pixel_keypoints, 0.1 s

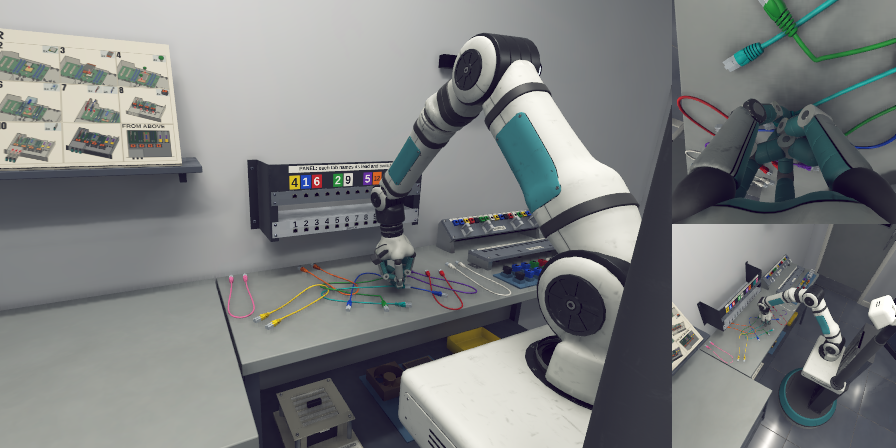R 172 168 966, 16 95 27, 0 -27 96, 6, tips 0 -2 141, -14 5 114, 6 12 139, -9 16 142, 21 7 89. Base. Camera 1308, 2 -96 -27

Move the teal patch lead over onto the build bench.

R553516492558580496557576488t500515487i495502493m495488492r503486493l499500504 B500500500
